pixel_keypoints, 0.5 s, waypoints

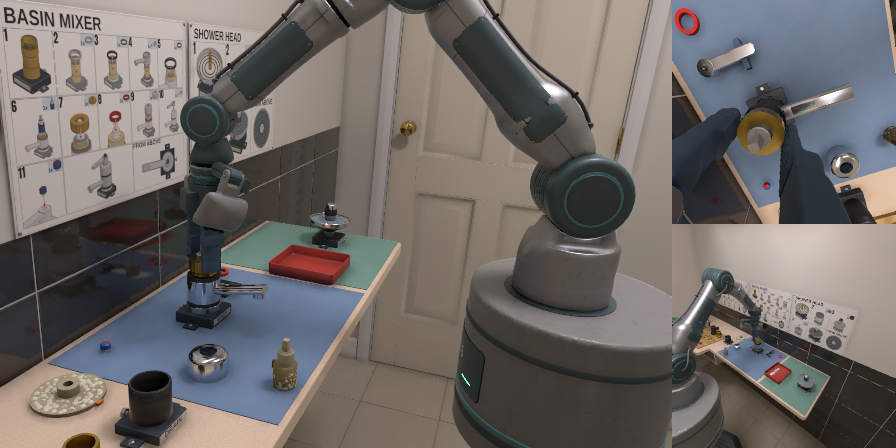R -215 69 943, -7 95 30, 56 29 -77, 51. Base. Camera 472, 7 -95 -30

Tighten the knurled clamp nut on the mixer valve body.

R358457500370550499345567498 B500500500
